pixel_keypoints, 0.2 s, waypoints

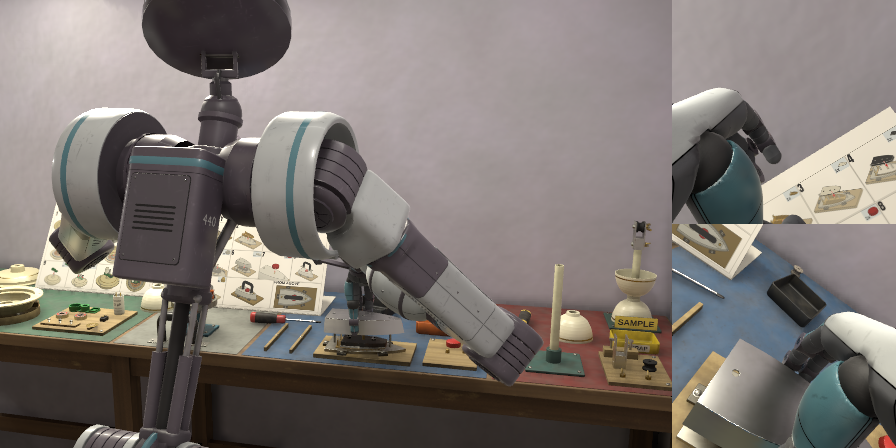R 59 245 1791, 0 98 19, 24 -18 95, 80, tips 21 7 153, 34 108 155, 9 105 155. L -215 -75 2068, 8 84 53, -24 53 -81, 39, tips 22 -17 145, 22 -99 147, 9 -54 92. Base. Camera 677, 0 -98 -20

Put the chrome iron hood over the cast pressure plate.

R522583502519660506525644498t501525499i499488500m500488498 L419406500423467501428454498t500500501i500501500m500500500 B500500500
